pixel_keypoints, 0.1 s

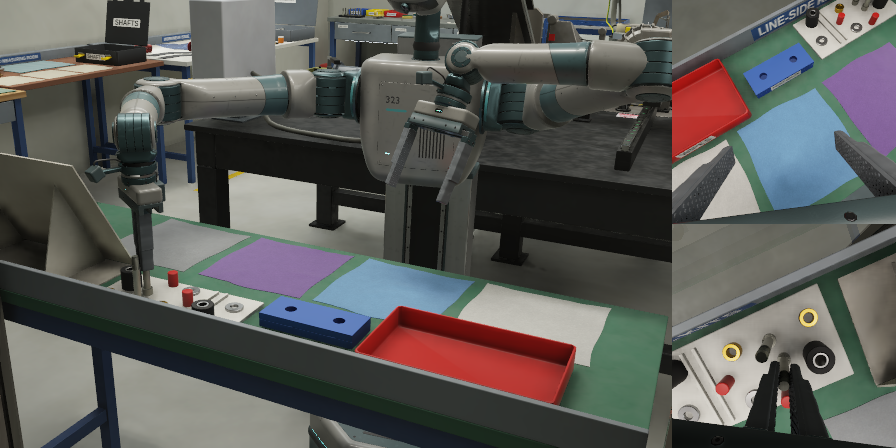R -373 75 1451, -2 94 34, -52 -30 80, 13. L 157 -69 1436, -36 93 3, -63 -27 72, 128. Base. Camera 645, 1 -94 -34

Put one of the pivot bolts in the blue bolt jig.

R305455496311545497307539494 L602359500
